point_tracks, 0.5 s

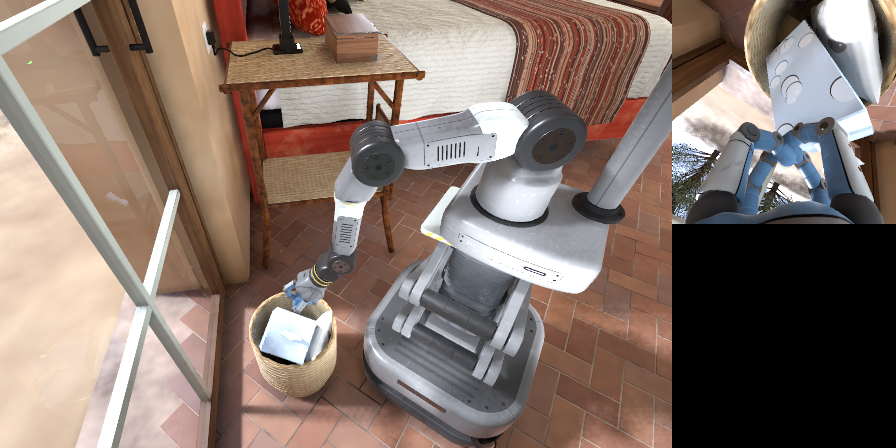R -111 206 931, -55 58 60, -7 68 -73, 0, tips 0 4 94, 4 0 105, 0 7 106, -3 0 105. Camera 1171, 0 -73 -68
0: (316.5, 278.1, 0.859)
1: (293.9, 296.9, 0.938)
2: (292.7, 303.2, 0.923)
3: (0.000, 0.004, 0.094)
4: (0.004, 0.000, 0.105)
5: (0.000, 0.007, 0.106)
6: (-0.003, 0.000, 0.105)

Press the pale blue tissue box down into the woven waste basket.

0: (315.2, 279.6, 0.868)
1: (293.0, 297.7, 0.948)
2: (291.6, 305.1, 0.931)
3: (0.000, -0.004, 0.108)
4: (0.012, 0.000, 0.019)
5: (0.000, 0.012, 0.018)
6: (-0.012, 0.000, 0.017)
